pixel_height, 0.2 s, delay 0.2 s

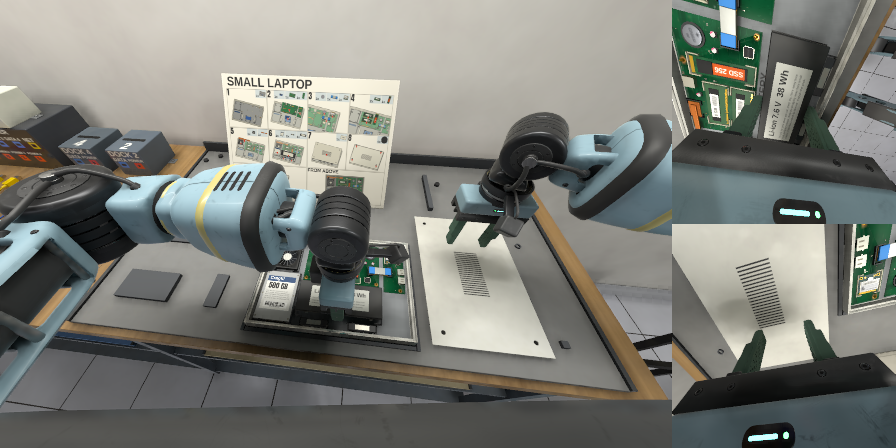R 267 385 285, 0 100 -1, -99 0 12, 54. L 7 423 178, 1 100 0, -12 0 -99, 60. Base. Head -1 50. Camera 474, 0 77 64, 100 0 0

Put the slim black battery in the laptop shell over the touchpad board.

R467238090 L339299040500500500494 B500500500 E500500
